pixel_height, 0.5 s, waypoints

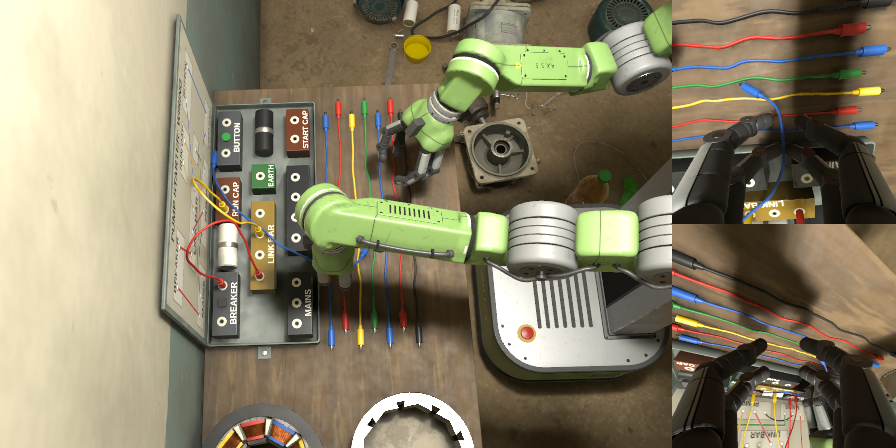R 92 1189 532, -42 87 -26, 52 0 -85, 35, tips 18 -26 147, 18 25 147, -18 26 147, -18 -25 147. L -20 1220 352, 5 100 0, -8 0 -100, 22, tips 18 19 147, 18 -19 147, -18 -8 144, -18 8 144. Base. Camera 1274, -2 94 33, 100 2 0

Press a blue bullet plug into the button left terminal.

R398164085500500500501t500500500i500500500m500500500r500500500 L332244118503508511500t500500500i500500500m500509496r500491496
